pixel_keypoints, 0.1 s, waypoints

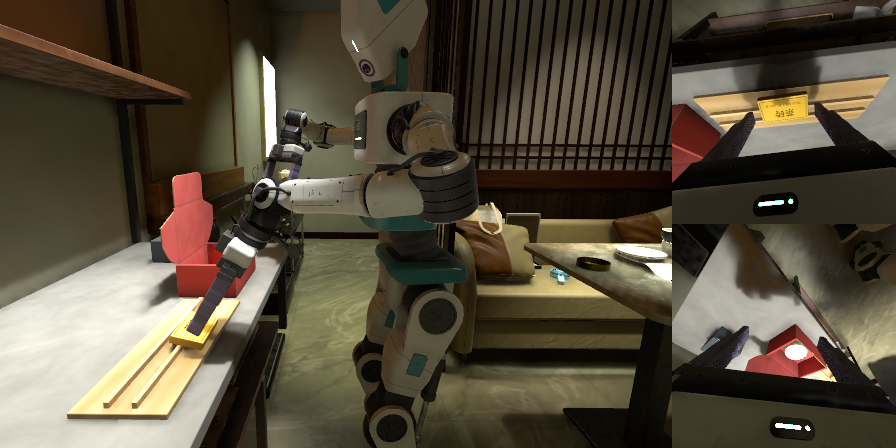R -199 -93 1196, -26 96 -3, 66 16 -73, 128. L -247 167 702, -53 83 16, 3 21 -98, 111. Base. Camera 373, 1 -98 -21

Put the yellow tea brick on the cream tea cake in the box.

R448403499427453500451459500 L394569507352671506374623505 B500500500
